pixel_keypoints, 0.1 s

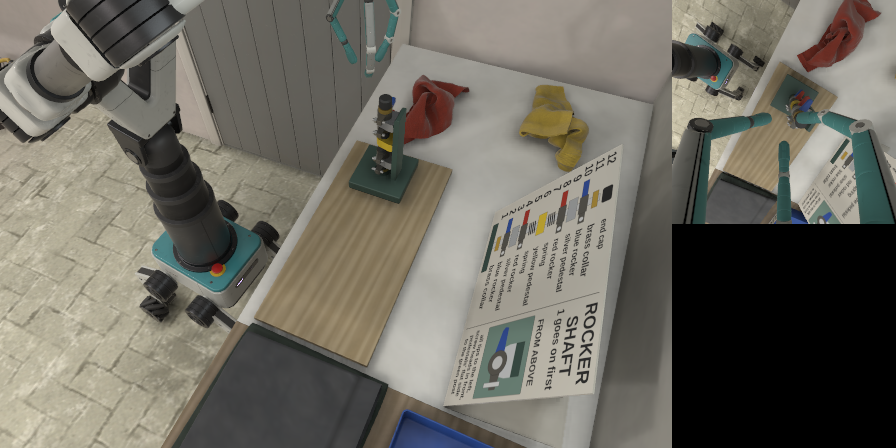R 55 -293 938, 6 56 83, 90 32 -28, 38, tips 0 -25 199, 22 13 200, -22 13 199. Camera 937, -5 -56 -83

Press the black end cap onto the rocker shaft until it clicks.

R506145493494230494523240494t500500500i500500500m500500500
